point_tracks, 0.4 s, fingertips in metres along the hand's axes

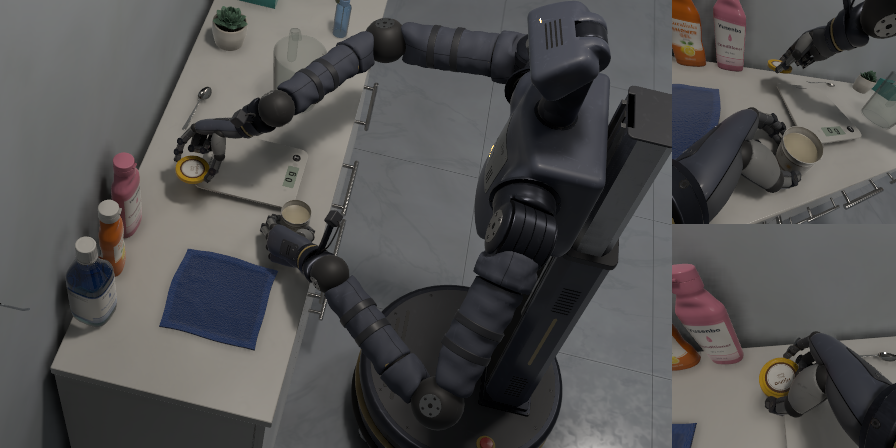R -293 -119 1996, -44 83 34, -81 -53 26, 43, tips 16 8 124, 16 87 125, 7 45 62, -10 42 57, -22 41 51. L -92 5 2006, 9 -26 96, 97 25 -2, 49, tips 15 -12 124, 23 -78 125, 6 -74 125, -10 -41 56, -22 -41 51. Camera 1632, 12 -59 -79
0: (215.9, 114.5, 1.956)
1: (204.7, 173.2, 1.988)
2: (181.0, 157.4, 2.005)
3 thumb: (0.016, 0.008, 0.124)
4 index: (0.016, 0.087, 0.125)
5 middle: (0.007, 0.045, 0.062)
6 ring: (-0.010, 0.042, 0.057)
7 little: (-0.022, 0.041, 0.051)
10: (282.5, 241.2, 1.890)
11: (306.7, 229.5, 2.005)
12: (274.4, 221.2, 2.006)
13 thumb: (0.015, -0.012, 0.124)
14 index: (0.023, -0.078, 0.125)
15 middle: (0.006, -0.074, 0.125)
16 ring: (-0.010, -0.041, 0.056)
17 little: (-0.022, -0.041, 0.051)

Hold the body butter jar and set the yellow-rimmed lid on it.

0: (256.4, 120.2, 1.934)
1: (249.4, 179.1, 1.968)
2: (228.2, 170.2, 1.976)
3 thumb: (0.017, 0.030, 0.122)
4 index: (0.017, 0.066, 0.123)
7 little: (-0.022, 0.042, 0.050)
10: (282.4, 241.4, 1.890)
11: (303.2, 228.7, 2.005)
12: (277.8, 222.2, 2.007)
13 thumb: (0.016, -0.032, 0.121)
14 index: (0.022, -0.066, 0.123)
15 middle: (0.006, -0.064, 0.123)
16 ring: (-0.010, -0.043, 0.056)
17 little: (-0.021, -0.041, 0.051)
